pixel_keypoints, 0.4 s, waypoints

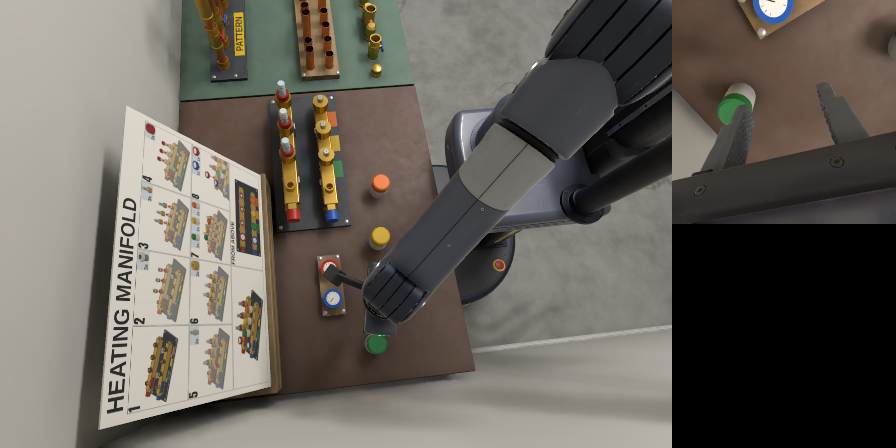R 70 150 679, -3 30 95, 10 -95 30, 58. Base. Camera 801, 3 -31 -95

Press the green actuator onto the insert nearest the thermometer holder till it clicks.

R555678518547710515540646515 B500500500
